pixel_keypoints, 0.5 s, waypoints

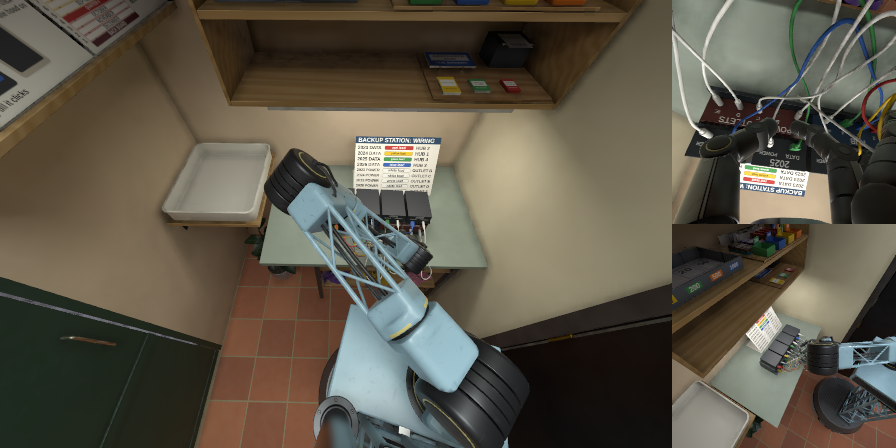R 264 64 1040, 2 -16 99, -99 10 4, 16, tips 0 -20 175, 30 125 157, 0 19 178, -30 123 158. Base. Camera 999, 0 -55 -83

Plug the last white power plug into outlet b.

R573508442571512450560512450t500497500i500500500m500504500r500504495 B500500500
